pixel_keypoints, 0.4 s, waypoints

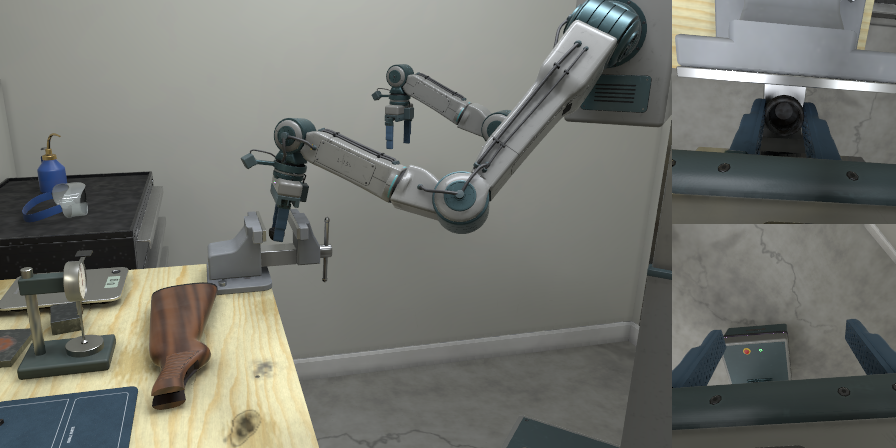R 201 -263 1933, 0 95 30, 54 -25 80, 110. L -123 18 1268, -20 95 25, -21 -29 93, 32. Camera 490, 0 -95 -30

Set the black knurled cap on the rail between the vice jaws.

R562321500552382500570373500 L451442505441521493442525516
